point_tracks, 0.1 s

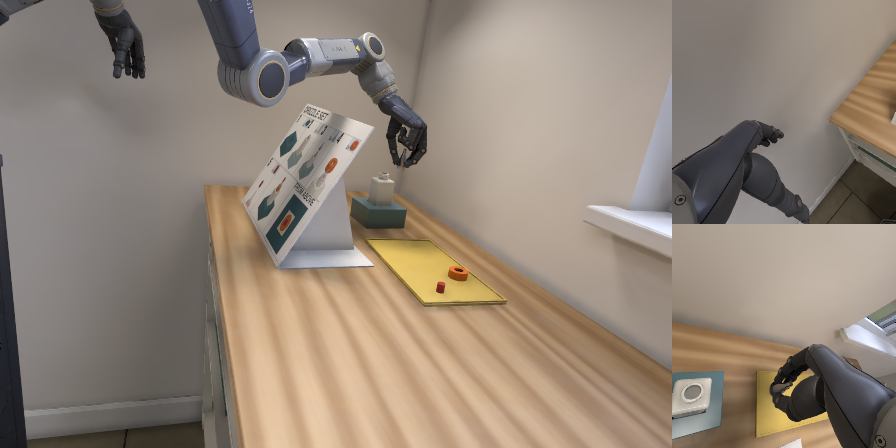R 147 -142 1038, -12 95 30, 96 18 -19, 10, tips 15 34 124, 24 58 125, 6 60 126, -10 43 56, -22 42 51. L -467 -340 1062, -11 95 30, -1 30 -95, 96, tips 15 12 123, 21 -106 124, 4 -106 125, -13 -107 122, -28 -104 102. Base. Camera 1184, 12 -95 -30
0: (410.8, 103.0, 1.003)
1: (395.0, 157.6, 1.041)
2: (408.5, 159.8, 1.036)
3: (0.015, 0.034, 0.124)
4: (0.024, 0.058, 0.125)
5: (0.006, 0.060, 0.126)
6: (-0.010, 0.043, 0.056)
7: (-0.022, 0.042, 0.051)
10: (127.0, 14.4, 1.026)
11: (116.2, 71.8, 1.007)
12: (138.4, 72.1, 1.117)
13: (0.015, 0.012, 0.123)
14: (0.021, -0.106, 0.124)
15: (0.004, -0.106, 0.125)
16: (-0.013, -0.107, 0.122)
17: (-0.028, -0.104, 0.102)
base: (0.000, 0.000, 0.000)

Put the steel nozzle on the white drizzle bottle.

0: (403.1, 101.2, 1.049)
1: (390.1, 153.9, 1.086)
2: (398.7, 155.2, 1.083)
3: (0.016, 0.045, 0.121)
4: (0.023, 0.052, 0.123)
5: (0.006, 0.052, 0.122)
6: (-0.010, 0.042, 0.056)
7: (-0.021, 0.041, 0.051)
10: (127.0, 14.4, 1.026)
11: (116.3, 71.8, 1.007)
12: (138.5, 72.1, 1.118)
